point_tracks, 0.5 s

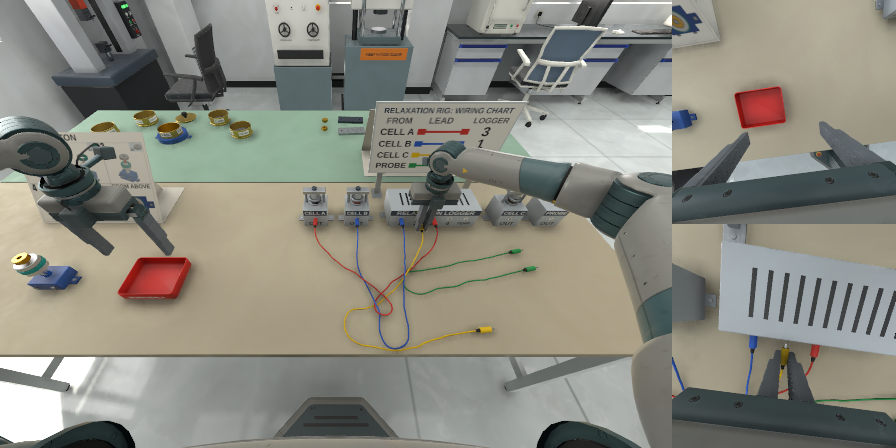R 278 8 816, 0 66 75, 100 0 0, 12. L -448 55 565, 0 66 75, 100 0 0, 128. Base. Head 0 49. Camera 1490, 0 -66 -75
0: (430.9, 198.4, 0.726)
1: (415.4, 225.4, 0.816)
2: (425.4, 225.4, 0.816)
10: (98.2, 210.5, 0.475)
11: (168.9, 247.4, 0.565)
12: (103.3, 247.5, 0.565)
base: (0.000, 0.000, 0.000)
head: (0.000, 0.850)

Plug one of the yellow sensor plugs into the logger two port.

0: (429.8, 197.9, 0.731)
1: (416.3, 224.8, 0.821)
2: (422.5, 224.7, 0.821)
10: (98.2, 210.4, 0.475)
11: (168.9, 247.4, 0.565)
12: (103.3, 247.5, 0.566)
